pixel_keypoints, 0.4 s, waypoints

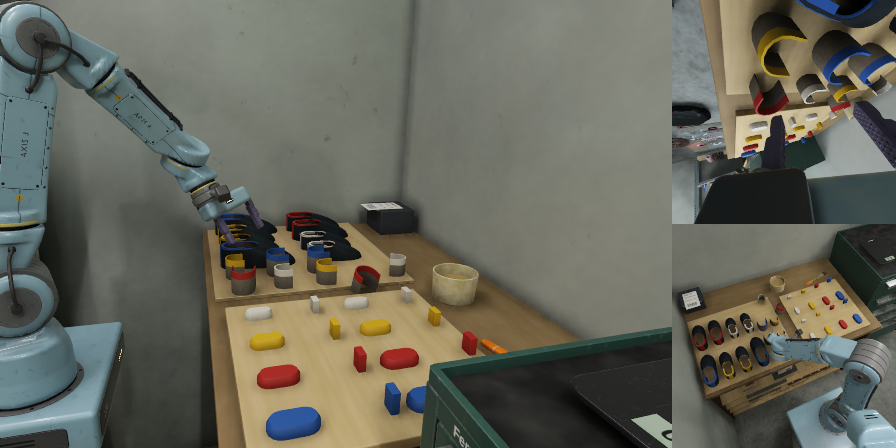R -218 29 965, 48 87 11, 63 -42 65, 69. Camera 416, 3 -96 -28

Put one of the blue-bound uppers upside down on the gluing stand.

R355465533390535539401510560
